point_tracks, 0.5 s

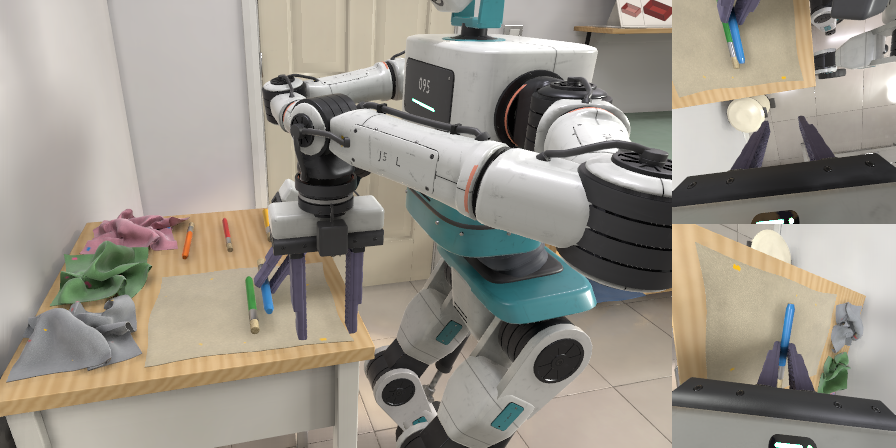R -115 95 819, -56 79 23, -80 -45 -40, 15. L -12 129 634, 0 91 41, 98 -9 20, 54. Base. Camera 1270, 0 -91 -41
0: (305.8, 223.0, 0.792)
1: (275.0, 284.4, 0.826)
2: (257.3, 276.0, 0.812)
10: (325.0, 239.6, 0.584)
11: (353.0, 319.3, 0.641)
12: (297.2, 326.6, 0.626)
base: (0.000, 0.000, 0.000)

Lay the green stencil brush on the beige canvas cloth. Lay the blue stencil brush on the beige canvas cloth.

0: (305.7, 223.4, 0.791)
1: (273.6, 284.3, 0.824)
2: (258.2, 276.9, 0.811)
10: (324.7, 239.5, 0.585)
11: (351.7, 319.3, 0.641)
12: (298.1, 326.3, 0.627)
